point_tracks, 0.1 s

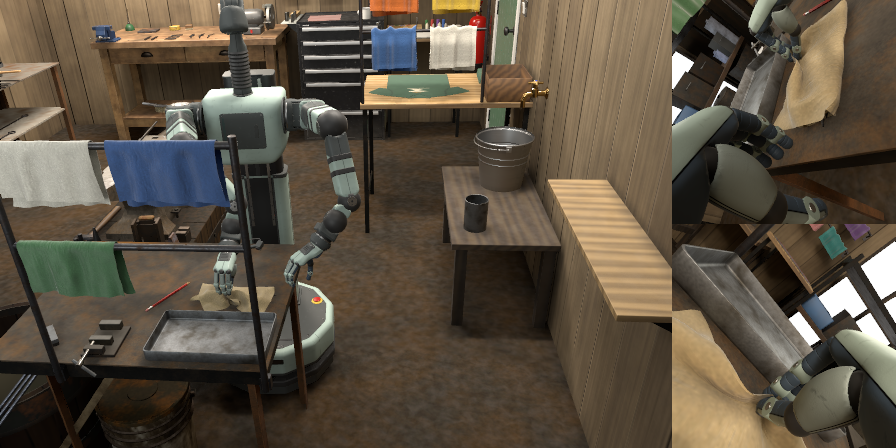R -311 196 1684, 0 99 13, -12 13 -98, 0, tips 13 29 105, 15 39 104, 4 37 105, -10 45 101. L -108 161 1710, -10 91 40, 85 -13 51, 50, tips 13 -8 105, 18 -71 106, 3 -70 105, -11 -72 102. Base. Camera 1724, -4 -88 -47
0: (226.5, 250.0, 1.668)
1: (228.3, 290.1, 1.694)
2: (226.2, 291.8, 1.674)
3: (0.013, 0.029, 0.105)
4: (0.015, 0.039, 0.104)
5: (0.004, 0.037, 0.105)
6: (-0.010, 0.045, 0.101)
10: (301.1, 240.9, 1.663)
11: (308.6, 275.6, 1.728)
12: (287.6, 280.0, 1.693)
13: (0.013, -0.008, 0.105)
14: (0.018, -0.071, 0.106)
15: (0.003, -0.070, 0.105)
16: (-0.011, -0.072, 0.102)
base: (0.000, 0.000, 0.000)

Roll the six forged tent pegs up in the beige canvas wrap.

0: (226.3, 252.7, 1.668)
1: (228.3, 292.6, 1.695)
2: (226.1, 294.4, 1.675)
3: (0.014, 0.045, 0.099)
4: (0.017, 0.029, 0.100)
5: (0.004, 0.033, 0.103)
6: (-0.011, 0.046, 0.101)
10: (301.1, 241.0, 1.663)
11: (308.5, 275.7, 1.728)
12: (287.5, 280.0, 1.692)
15: (0.003, -0.071, 0.105)
